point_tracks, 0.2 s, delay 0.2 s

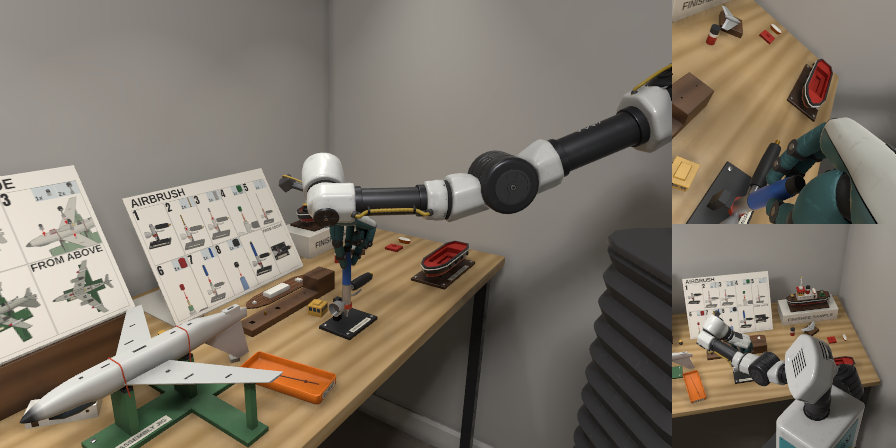R 23 75 1012, -1 95 31, 57 -25 78, 9, tips 14 33 124, 25 57 125, 6 58 125, -10 43 56, -22 42 51. Base. Camera 538, 0 -95 -31
0: (346.8, 203.4, 0.974)
1: (342.2, 261.0, 1.000)
2: (349.9, 256.6, 1.023)
3: (0.014, 0.033, 0.124)
4: (0.025, 0.057, 0.125)
5: (0.006, 0.058, 0.125)
6: (-0.010, 0.043, 0.056)
7: (-0.022, 0.042, 0.051)
base: (0.000, 0.000, 0.000)

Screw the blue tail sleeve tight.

0: (346.2, 203.0, 0.975)
1: (341.0, 261.3, 0.998)
2: (350.8, 256.0, 1.026)
3: (0.014, 0.029, 0.124)
4: (0.024, 0.061, 0.126)
5: (0.006, 0.062, 0.125)
7: (-0.021, 0.041, 0.051)
